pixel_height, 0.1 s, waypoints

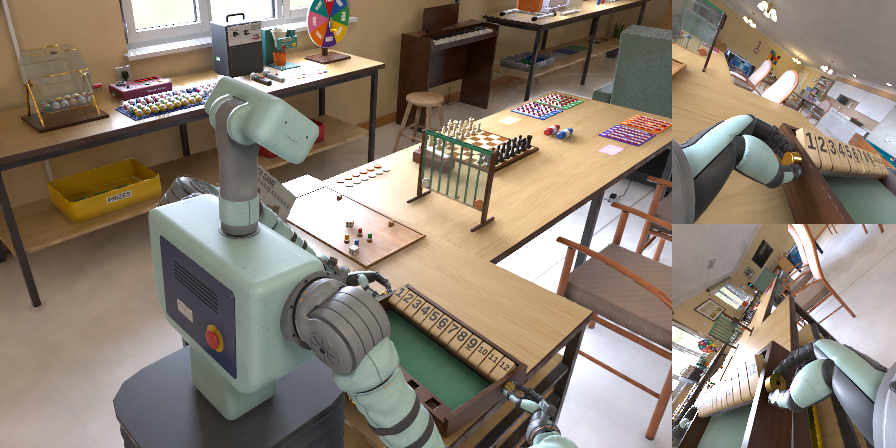R 394 930 897, -60 1 80, 75 34 56, 9, tips 8 24 105, 19 53 106, 5 38 59. L 140 928 1235, 59 21 -78, -80 1 -60, 15, tips 13 -24 104, 20 -52 105, 5 -52 105. Base. Camera 973, 1 50 87, 100 -1 0

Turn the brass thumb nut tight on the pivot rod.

R511389043500501500491t510518494i498482493m500500499 L383293046500500500485t499487496i499507498m500506498 B500500500
